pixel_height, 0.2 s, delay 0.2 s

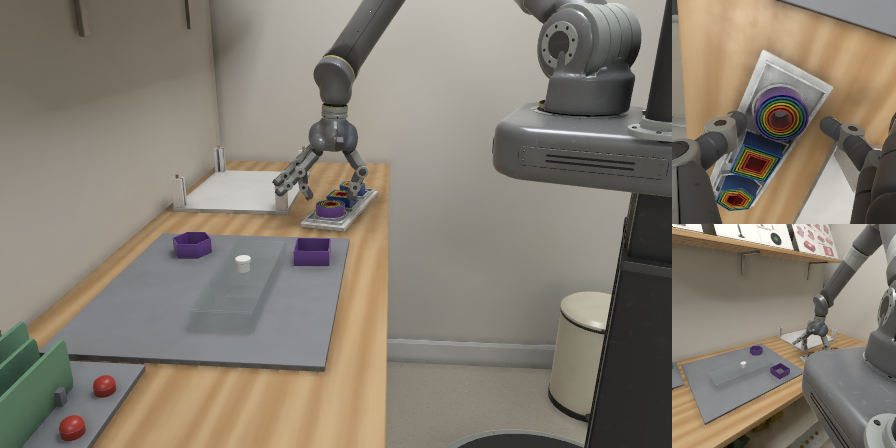R -16 391 1285, -6 100 1, -99 -6 -9, 79, tips 0 -52 176, 30 119 162, 0 50 178, -30 125 157. Camera 472, 0 35 94, 100 1 0

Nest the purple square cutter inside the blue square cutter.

R327191094499534500501t500499500i500505494m500500500r500501500
